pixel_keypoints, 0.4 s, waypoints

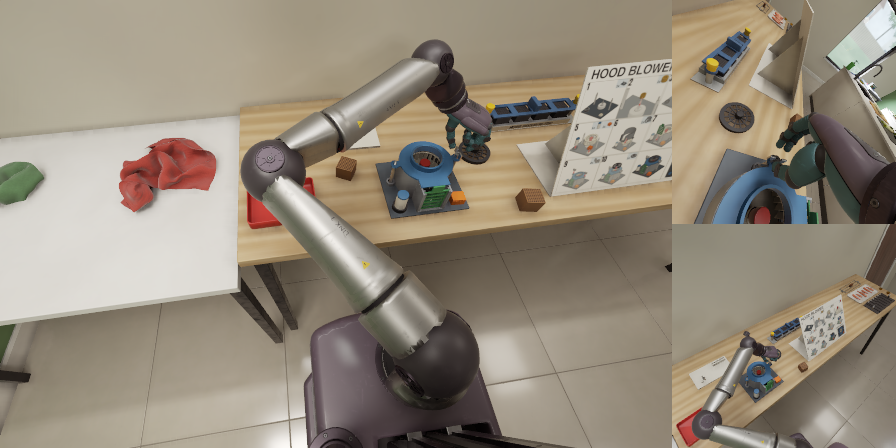R 298 -191 726, 5 52 85, 100 4 -9, 21, tips 15 29 124, 23 64 125, 6 66 125, -10 41 61, -22 40 55. Base. Camera 646, 0 -52 -86

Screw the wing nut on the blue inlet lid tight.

R640318492615388485628372510t500500500i500502500m500500500r500499505l501499505 B500500500
